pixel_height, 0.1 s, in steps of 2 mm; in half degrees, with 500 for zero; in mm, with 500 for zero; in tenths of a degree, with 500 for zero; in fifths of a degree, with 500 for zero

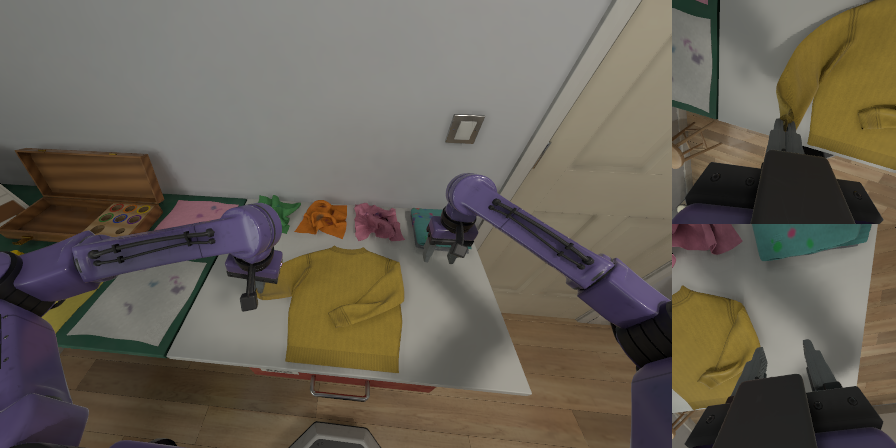R 268 523 392, 0 100 0, 100 0 -9, 53. L -173 491 289, -19 98 10, 98 20 -6, 4. Base. Head 6 46. Camera 1455, 0 72 70, 100 0 0

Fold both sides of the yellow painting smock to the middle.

R438255466 L275287483500517505502 B500500500
